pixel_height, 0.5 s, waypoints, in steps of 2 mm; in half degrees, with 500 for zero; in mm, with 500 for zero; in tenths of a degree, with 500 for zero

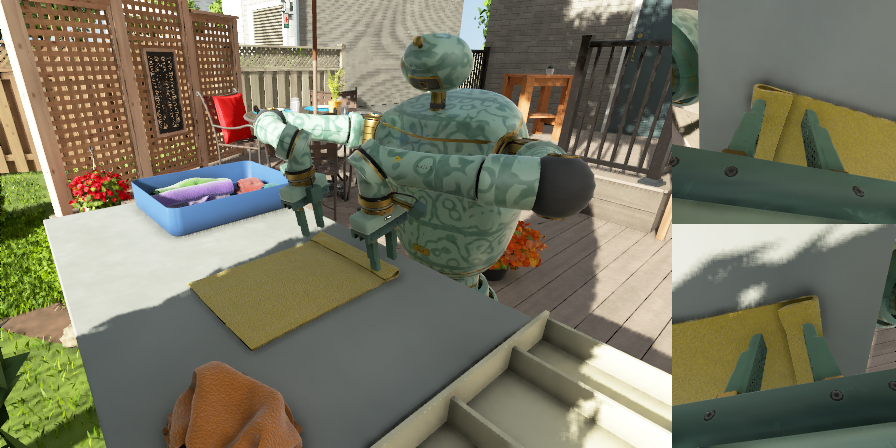R -54 377 870, 18 98 9, 69 -19 70, 38. L 101 376 705, 16 98 13, -75 20 -63, 38. Base. Camera 1232, 0 39 92, 100 -1 0

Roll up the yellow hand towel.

R323221432475502532509 L386251431474500532509 B500500500
